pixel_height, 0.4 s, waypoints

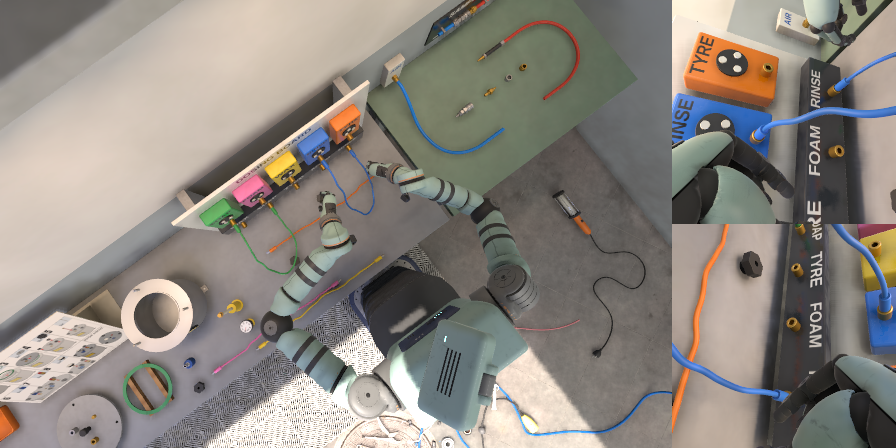R 123 1224 277, 6 87 49, -99 0 11, 13, tips 12 21 105, 13 57 105, 5 36 62. L -61 1145 140, -42 89 20, -13 16 -98, 13, tips 13 -21 105, 13 -58 105, 5 -36 62. Base. Camera 1323, -1 100 6, 100 1 0

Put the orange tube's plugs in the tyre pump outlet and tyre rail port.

R381165083506547501501t500500500i500500500m500500500 L311215115491450507501t500500500i500500500m500500500 B500500500
